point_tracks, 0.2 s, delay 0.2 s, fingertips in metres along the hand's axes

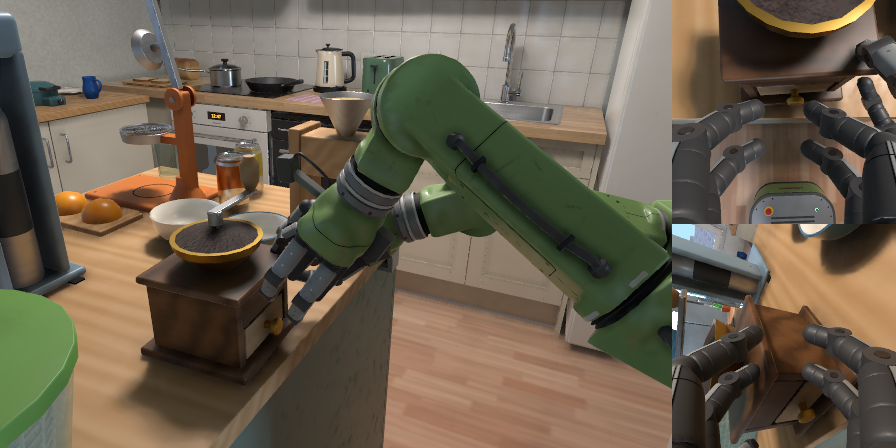R -57 37 660, -91 28 31, 41 68 60, 30, tips 18 -23 146, 18 23 146, -18 23 146, -18 -29 147. L -44 75 552, -46 68 57, 45 -37 81, 30, tips 19 23 146, 18 -23 147, -18 -23 146, -18 23 147. Camera 393, 2 -92 -39
0: (376.0, 226.2, 0.623)
1: (283.4, 238.4, 0.645)
2: (300.9, 262.7, 0.675)
3 thumb: (0.018, -0.023, 0.146)
4 index: (0.018, 0.023, 0.146)
5 middle: (-0.018, 0.023, 0.146)
6 ring: (-0.018, -0.029, 0.147)
10: (346.7, 216.5, 0.484)
11: (307.0, 279.8, 0.573)
12: (284.0, 301.3, 0.532)
13 thumb: (0.019, 0.023, 0.146)
14 index: (0.018, -0.023, 0.147)
15 middle: (-0.018, -0.023, 0.146)
16 ring: (-0.018, 0.023, 0.147)

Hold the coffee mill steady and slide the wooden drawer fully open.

0: (376.4, 237.0, 0.629)
1: (285.8, 252.3, 0.654)
2: (304.5, 274.7, 0.684)
4 index: (0.018, 0.023, 0.147)
5 middle: (-0.018, 0.023, 0.147)
6 ring: (-0.018, 0.013, 0.129)
10: (344.0, 261.5, 0.533)
11: (302.2, 311.5, 0.620)
12: (283.9, 335.4, 0.578)
13 thumb: (0.019, 0.024, 0.146)
